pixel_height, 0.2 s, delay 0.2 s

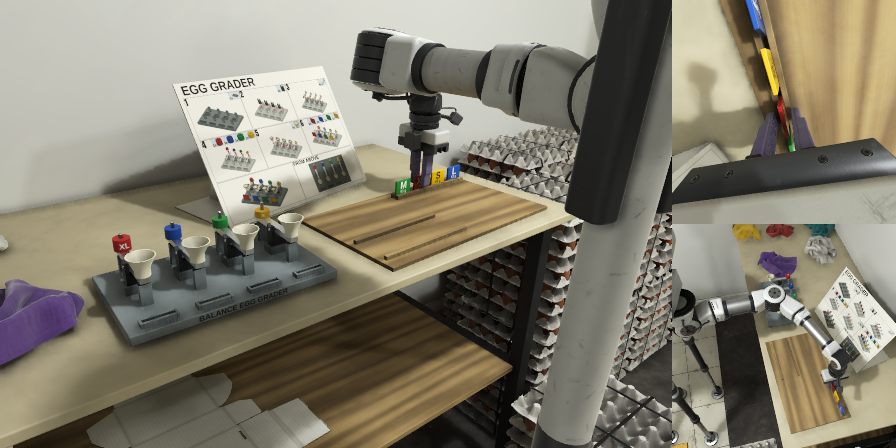R 197 384 1174, 0 100 0, 63 0 -78, 21. Base. Camera 423, 0 39 92, 100 -1 0

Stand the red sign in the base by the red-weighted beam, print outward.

R419178039500500500479
